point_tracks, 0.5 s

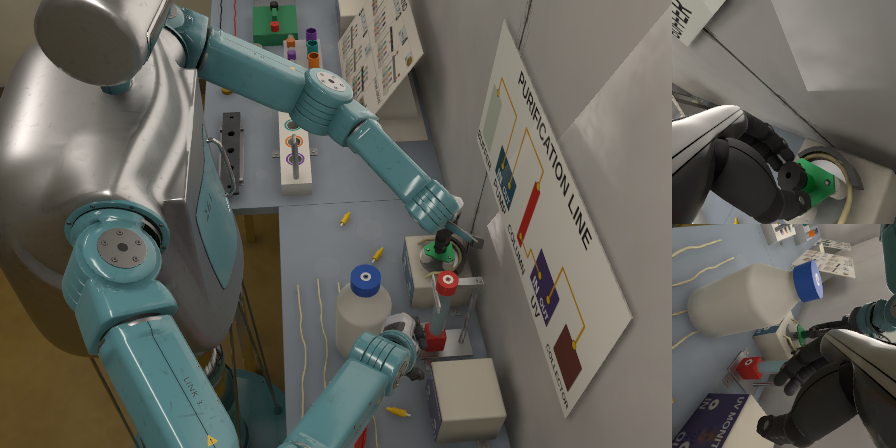R 131 219 1077, 46 57 68, 0 -77 64, 36, tips 15 21 125, 21 72 126, 4 71 125. L 207 27 1279, -1 64 77, -38 71 -59, 35, tips 15 -22 124, 22 -72 125, 4 -72 125. Base. Camera 1146, 1 -64 -77
0: (385.5, 323.4, 0.996)
1: (417.1, 373.5, 1.059)
2: (414.6, 342.7, 1.095)
3: (0.015, 0.021, 0.125)
4: (0.021, 0.072, 0.126)
5: (0.004, 0.071, 0.125)
10: (451.3, 195.4, 1.187)
11: (438.2, 247.7, 1.263)
12: (446.3, 227.1, 1.296)
13: (0.015, -0.022, 0.124)
14: (0.022, -0.072, 0.125)
15: (0.004, -0.072, 0.125)
base: (0.000, 0.000, 0.000)

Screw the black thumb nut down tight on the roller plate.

0: (385.7, 323.5, 0.995)
1: (417.3, 373.6, 1.059)
2: (414.8, 342.8, 1.095)
5: (0.004, 0.072, 0.125)
10: (450.9, 195.7, 1.187)
11: (438.9, 245.3, 1.267)
12: (445.3, 229.6, 1.292)
13: (0.015, -0.028, 0.124)
14: (0.022, -0.064, 0.125)
15: (0.004, -0.065, 0.125)
